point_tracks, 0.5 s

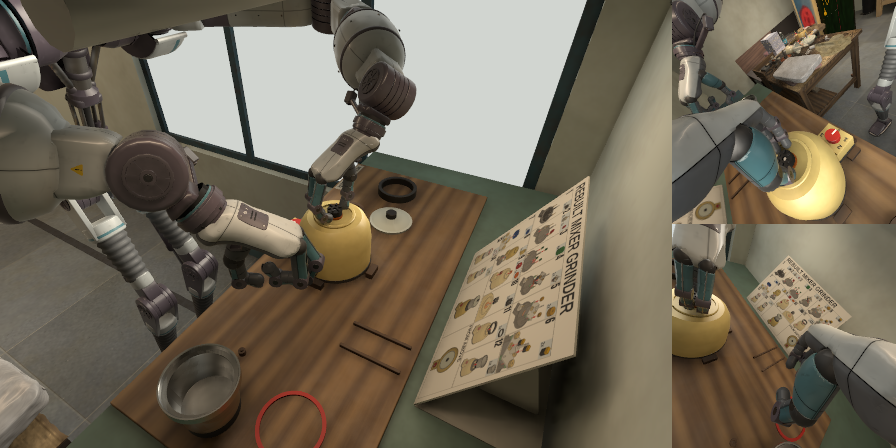R -90 96 578, 2 79 62, 100 -2 0, 22, tips 24 29 133, 25 88 135, 9 54 93. L -4 -35 791, 1 78 63, 76 -42 50, 33, tips 22 -31 153, 34 -83 154, 9 -84 154. Base. Camera 629, -2 -78 -62
0: (266.5, 224.4, 0.503)
1: (263.0, 285.6, 0.578)
2: (290.2, 285.1, 0.578)
3: (0.024, 0.029, 0.133)
4: (0.025, 0.088, 0.135)
5: (0.009, 0.054, 0.093)
10: (331.9, 155.7, 0.715)
11: (342.3, 201.4, 0.804)
12: (323.3, 211.2, 0.778)
13: (0.022, -0.031, 0.153)
14: (0.034, -0.083, 0.154)
15: (0.009, -0.084, 0.154)
base: (0.000, 0.000, 0.000)

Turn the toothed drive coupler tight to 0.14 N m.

0: (266.5, 224.4, 0.504)
1: (263.1, 285.6, 0.578)
2: (290.1, 285.0, 0.578)
10: (332.7, 154.9, 0.715)
11: (335.5, 198.3, 0.811)
12: (332.3, 213.1, 0.771)
14: (0.034, -0.084, 0.154)
15: (0.009, -0.084, 0.155)
